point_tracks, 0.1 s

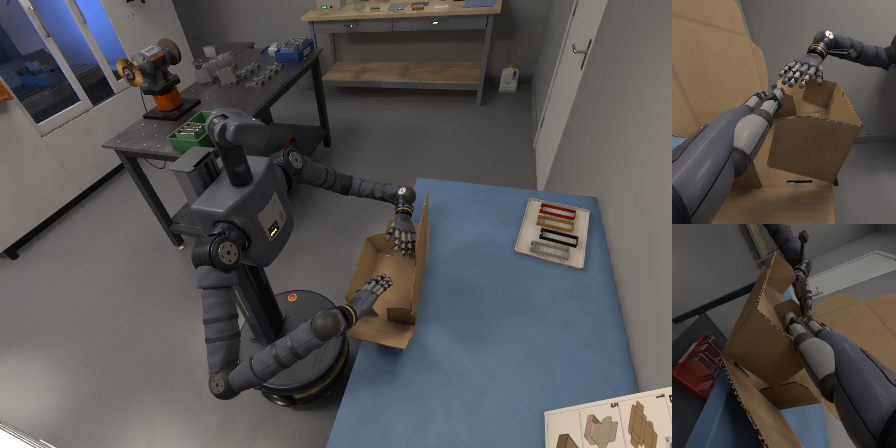R 120 259 1044, 65 49 57, 26 -86 44, 30, tips 56 104 74, 27 143 97, 4 153 102, -17 142 101, -39 123 85. L 192 93 1240, -30 94 13, -6 -16 99, 30, tips 55 -104 74, 27 -144 96, 4 -154 102, -17 -145 97, -40 -124 84. Base. Camera 1783, -12 -73 -67
0: (350.3, 296.1, 0.976)
1: (374.4, 319.8, 1.033)
2: (377.9, 303.4, 1.055)
3: (0.056, 0.104, 0.074)
4: (0.027, 0.143, 0.097)
5: (0.004, 0.153, 0.102)
6: (-0.017, 0.142, 0.101)
7: (-0.039, 0.123, 0.085)
10: (401.6, 217.1, 1.224)
11: (388.9, 248.2, 1.264)
12: (391.8, 251.5, 1.216)
13: (0.055, -0.104, 0.074)
14: (0.027, -0.144, 0.096)
15: (0.004, -0.154, 0.102)
16: (-0.017, -0.145, 0.097)
17: (-0.040, -0.124, 0.084)
base: (0.000, 0.000, 0.000)

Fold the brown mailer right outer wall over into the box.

0: (360.7, 298.7, 0.975)
1: (381.2, 322.3, 1.039)
2: (384.9, 306.1, 1.060)
3: (0.054, 0.105, 0.074)
5: (0.005, 0.153, 0.103)
6: (-0.017, 0.145, 0.097)
7: (-0.040, 0.123, 0.085)
10: (402.2, 217.9, 1.226)
11: (389.0, 248.7, 1.266)
12: (392.1, 252.1, 1.218)
13: (0.055, -0.104, 0.075)
15: (0.005, -0.153, 0.103)
16: (-0.018, -0.145, 0.097)
17: (-0.041, -0.122, 0.086)
